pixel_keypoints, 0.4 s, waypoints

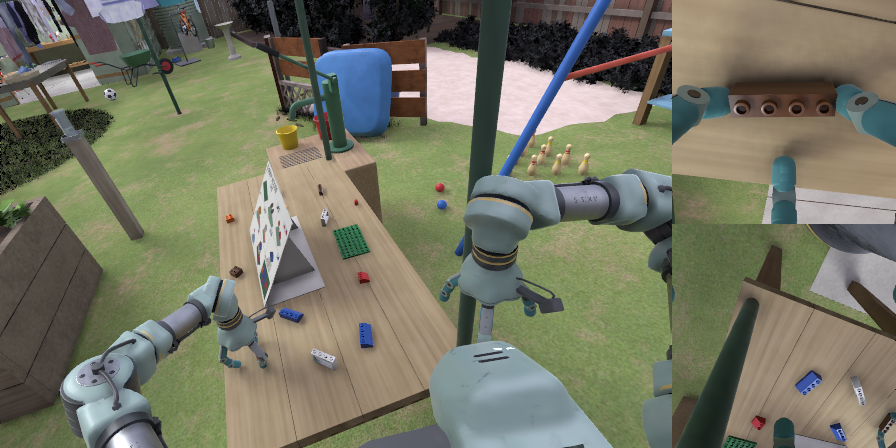R 254 166 606, 16 79 60, -97 22 -3, 142, tips 0 -82 147, 71 41 147, -71 41 147. L -222 344 916, 16 78 60, 82 23 -52, 65, tips 0 43 147, 36 -23 146, -31 -18 146. Base. Camera 802, -16 -78 -60

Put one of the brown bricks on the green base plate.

R653569500691626500601658500 L397645473422697479403679472t500494499i495508499m500500500
